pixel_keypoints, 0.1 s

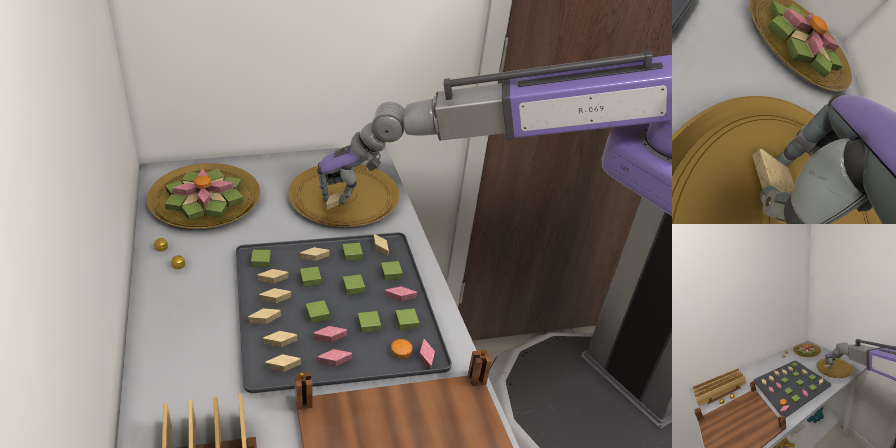R -5 -60 1559, -2 79 61, -97 -15 17, 5, tips 15 30 122, 15 66 123, 7 33 70, -8 29 64, -17 31 57. Camera 1753, 2 -79 -61

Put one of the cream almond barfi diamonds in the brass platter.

R498391500503460500491458500t500499500i500500500m500500500r500500499l500500501
